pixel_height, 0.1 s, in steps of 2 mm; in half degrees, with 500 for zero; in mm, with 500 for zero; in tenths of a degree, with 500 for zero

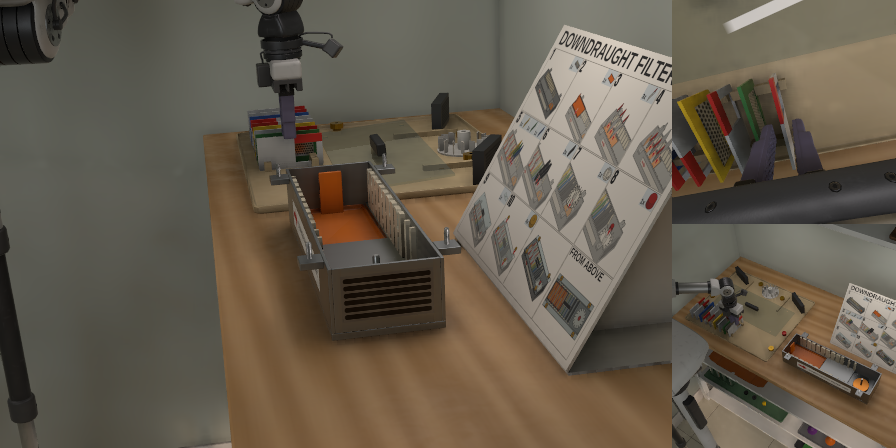R -101 362 1666, 0 100 0, 14 0 -99, 20. Base. Camera 1232, -2 30 95, 100 6 0

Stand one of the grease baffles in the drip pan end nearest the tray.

R288137428500500500500
